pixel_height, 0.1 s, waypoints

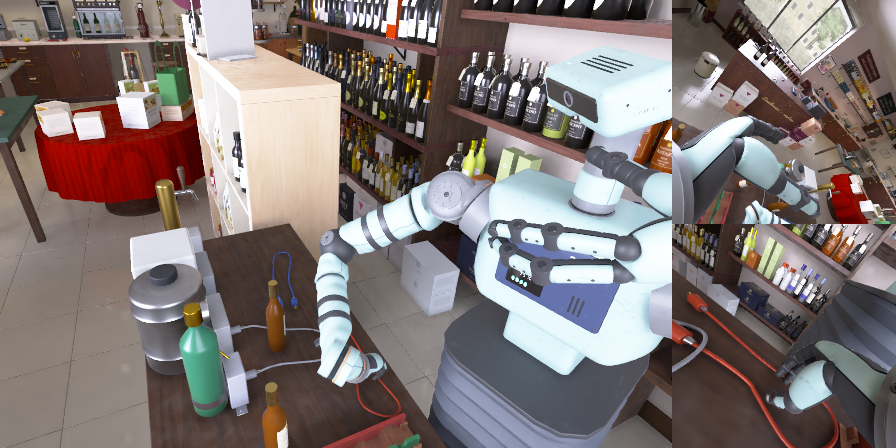R 87 799 657, -6 97 25, 89 -6 46, 20, tips 13 24 105, 18 57 106, 3 57 105. L 157 124 261, -49 4 87, 78 -42 46, 81, tips 13 10 103, 18 -89 104, 3 -89 105. Base. Camera 822, 1 50 86, 100 -2 0

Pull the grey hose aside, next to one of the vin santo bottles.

R374361088511466507507t499495499i500502500m501502500 L553195697500500500500 B500500501
